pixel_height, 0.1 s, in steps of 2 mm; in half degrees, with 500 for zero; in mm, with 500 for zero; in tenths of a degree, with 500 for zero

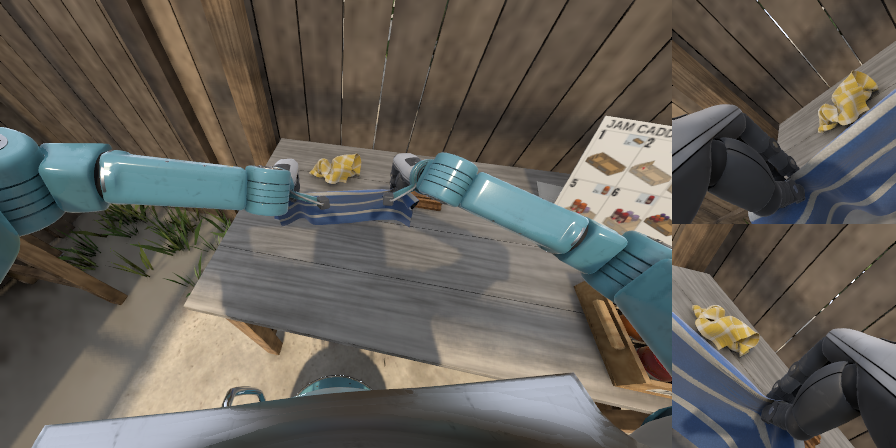R 148 426 436, -2 97 26, -8 -26 96, 0, tips 17 36 124, 21 47 124, 5 43 124. L -103 425 415, -2 97 26, 8 26 -96, 0, tips 14 -34 125, 22 -47 125, 3 -47 125. Base. Camera 1393, 0 80 60, 100 0 0

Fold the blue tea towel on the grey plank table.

R394186483500500500500t503533484i497479488m500492495 L293192484500500500500t506464484i496521488m502511494 B500500436
